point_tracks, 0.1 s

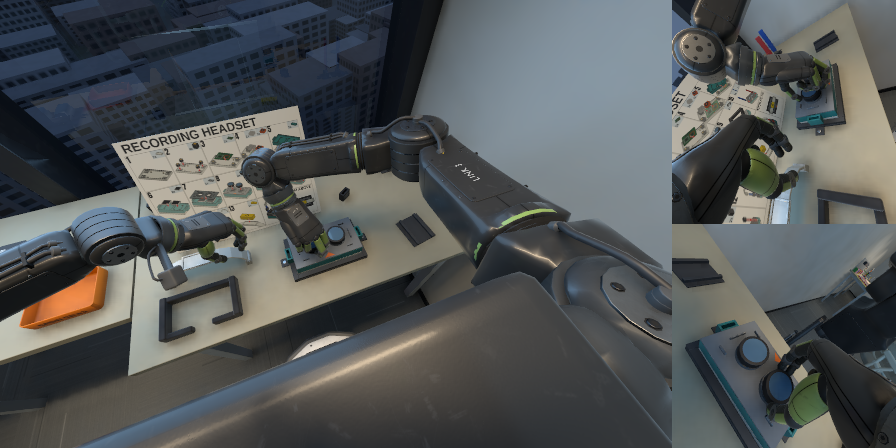R -62 44 617, 0 53 85, 71 60 -37, 48, tips 15 15 124, 24 78 125, 6 78 125, -10 40 66, -21 39 59. L -235 61 539, 0 53 85, -64 65 -41, 26, tips 15 -26 124, 24 -68 125, 6 -67 125, -10 -40 66, -21 -39 60. Base. Head -20 58. Camera 623, 0 -53 -85
0: (305.9, 213.9, 0.515)
1: (301.6, 232.0, 0.630)
2: (319.7, 248.8, 0.605)
3: (0.015, 0.015, 0.124)
4: (0.024, 0.078, 0.125)
5: (0.006, 0.078, 0.125)
6: (-0.010, 0.040, 0.066)
7: (-0.021, 0.039, 0.059)
10: (205.2, 221.5, 0.437)
11: (220.9, 257.6, 0.530)
12: (237.9, 243.1, 0.549)
13: (0.015, -0.026, 0.124)
14: (0.024, -0.068, 0.125)
15: (0.006, -0.067, 0.125)
16: (-0.010, -0.040, 0.066)
17: (-0.021, -0.039, 0.060)
base: (0.000, 0.000, 0.000)
head: (-0.347, 1.011)

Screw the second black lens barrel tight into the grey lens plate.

0: (306.6, 213.8, 0.516)
1: (302.6, 232.5, 0.630)
2: (319.5, 248.1, 0.607)
3: (0.015, 0.014, 0.124)
4: (0.024, 0.073, 0.125)
5: (0.006, 0.073, 0.125)
6: (-0.010, 0.041, 0.065)
10: (205.8, 221.2, 0.437)
11: (221.3, 257.4, 0.530)
12: (238.4, 242.9, 0.549)
15: (0.006, -0.068, 0.125)
